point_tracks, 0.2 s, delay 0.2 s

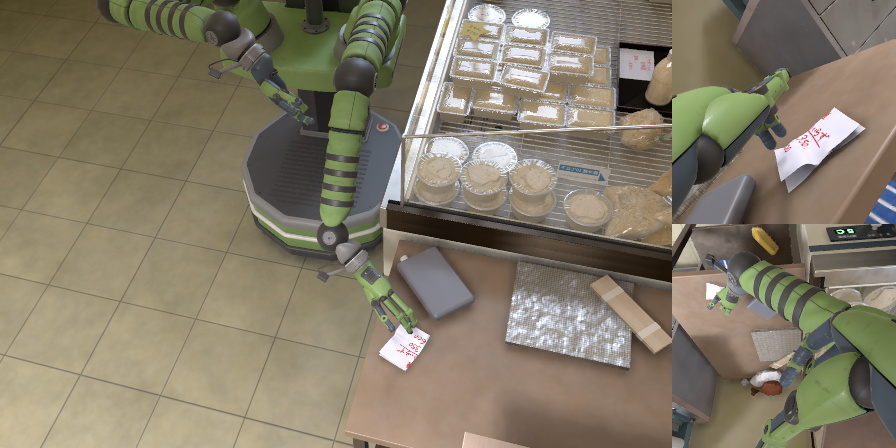R -70 -242 1527, 66 55 -51, 32 40 86, 38, tips 16 3 146, 16 79 144, 7 33 81. L 139 227 1759, 43 72 55, -56 -26 78, 0, tips 63 -122 85, 23 -110 143, 6 -103 144. Camera 2183, -6 -62 -79
0: (267.1, 83.6, 1.588)
1: (296.9, 101.6, 1.502)
2: (306.9, 116.4, 1.552)
3: (0.016, 0.003, 0.146)
4: (0.016, 0.079, 0.144)
5: (0.007, 0.033, 0.081)
10: (372.1, 282.7, 1.693)
11: (389.3, 314.2, 1.767)
12: (394.5, 317.2, 1.751)
13: (0.063, -0.122, 0.085)
14: (0.023, -0.110, 0.143)
15: (0.006, -0.103, 0.144)

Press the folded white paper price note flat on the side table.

0: (267.1, 83.5, 1.588)
1: (296.8, 101.6, 1.502)
2: (306.9, 116.4, 1.552)
3: (0.015, 0.002, 0.146)
10: (379.0, 288.8, 1.700)
11: (396.2, 319.1, 1.775)
12: (401.7, 321.8, 1.759)
13: (0.062, -0.122, 0.085)
